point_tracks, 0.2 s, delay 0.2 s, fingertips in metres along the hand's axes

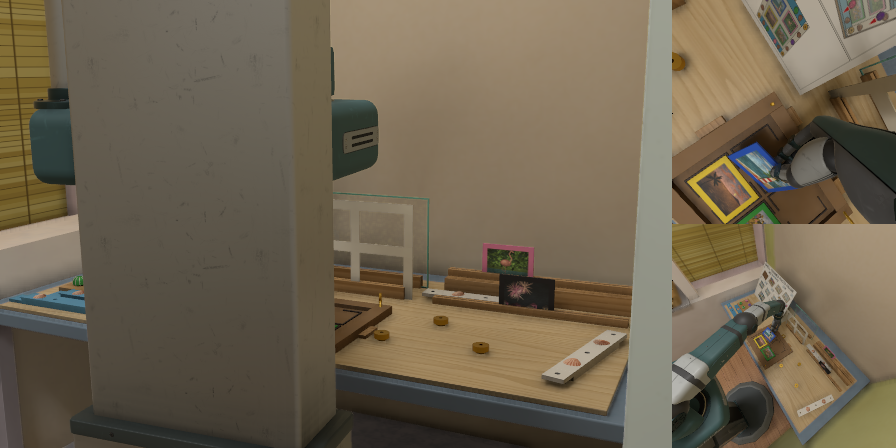R -114 98 1507, -14 76 -63, 23 64 73, 0, tips 15 42 124, 21 54 125, 4 56 125. Base. Camera 1259, -1 -98 -19
0: (286.9, 226.2, 1.583)
1: (274.0, 271.2, 1.500)
2: (276.9, 277.5, 1.515)
3 thumb: (0.015, 0.042, 0.124)
4 index: (0.021, 0.054, 0.125)
5 middle: (0.004, 0.056, 0.125)
base: (0.000, 0.000, 0.000)

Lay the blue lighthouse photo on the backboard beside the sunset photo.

0: (290.4, 228.6, 1.591)
1: (276.2, 273.1, 1.508)
2: (279.4, 279.4, 1.522)
3 thumb: (0.016, 0.055, 0.119)
4 index: (0.020, 0.045, 0.122)
5 middle: (0.004, 0.052, 0.123)
